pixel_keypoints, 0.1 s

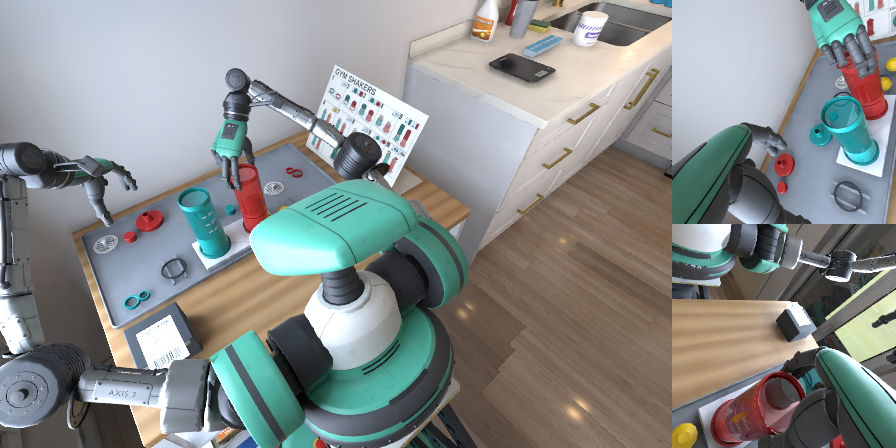R -238 -127 879, 3 65 76, -30 73 -62, 71, tips 15 3 125, 24 89 126, 6 89 126, -10 41 66, -22 40 59. L -460 -47 722, 3 65 76, -4 76 -65, 86, tips 16 4 124, 23 -97 125, 6 -97 125, -10 -40 66, -21 -39 59. Base. Camera 786, -2 -66 -75

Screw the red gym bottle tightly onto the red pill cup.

R395366500413412494401439507t500510500i500491500m500495500r500500499l500500499 L251398500271496497295439503t500500500i500500500m500500500r500499500l500500500 B500500500
